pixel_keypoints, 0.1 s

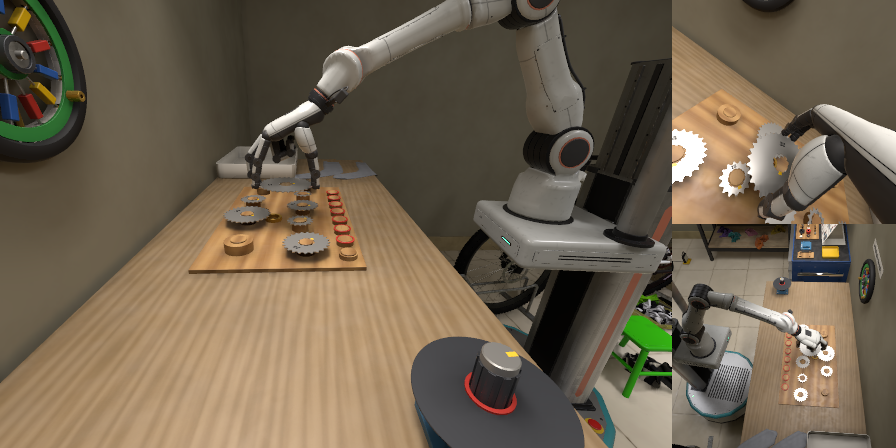R -124 -107 753, -5 92 39, -100 -2 -8, 124, tips 21 -6 177, 34 140 179, 9 139 178, -15 61 80, -31 59 72. Base. Camera 319, 3 -92 -39

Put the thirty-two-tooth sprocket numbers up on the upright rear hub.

R459362414487444416430441421t500510502i500496501m500495501r500500500l501500500
